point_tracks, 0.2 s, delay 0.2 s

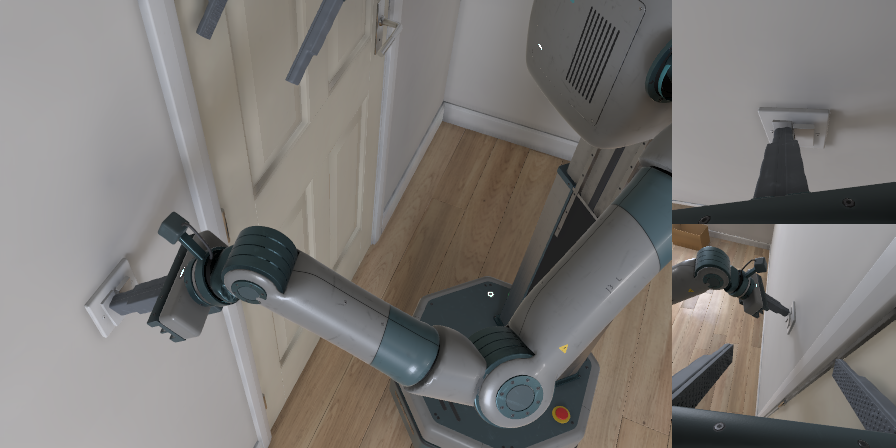R -110 -223 833, -45 87 19, -85 -48 21, 128. L -286 108 872, -78 24 58, 21 -78 60, 0. Camera 1968, 0 -61 -79
0: (290.1, -38.6, 0.811)
1: (297.4, 75.0, 0.817)
2: (202.9, 25.8, 0.849)
10: (179.5, 286.8, 0.803)
11: (125.1, 296.6, 0.878)
12: (119.1, 309.3, 0.866)

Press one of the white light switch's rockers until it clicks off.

0: (286.9, -38.6, 0.813)
1: (294.2, 74.7, 0.819)
2: (200.1, 25.7, 0.851)
10: (197.2, 275.9, 0.814)
11: (141.6, 286.2, 0.889)
12: (135.9, 298.7, 0.877)
